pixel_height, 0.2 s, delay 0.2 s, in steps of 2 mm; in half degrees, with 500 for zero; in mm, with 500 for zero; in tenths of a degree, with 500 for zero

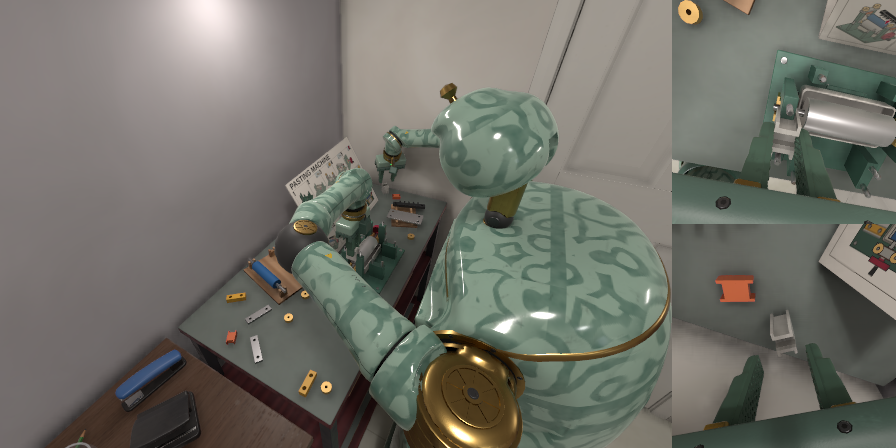R 190 646 1145, -5 95 30, -98 0 -18, 41. L 30 598 662, 0 100 -1, 51 1 86, 20. Base. Camera 1514, -2 61 79, 100 3 0

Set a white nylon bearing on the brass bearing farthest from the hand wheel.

R386178434 L352257441500500500492 B500500500
